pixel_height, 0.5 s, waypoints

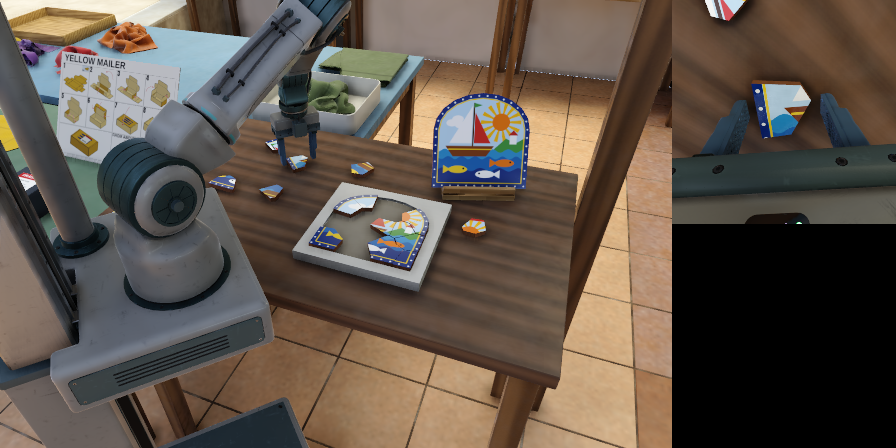R -118 666 1129, 0 100 0, 93 0 37, 67. Base. Camera 690, -2 62 79, 100 3 0

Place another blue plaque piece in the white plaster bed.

R297155026500501500473 B500500500
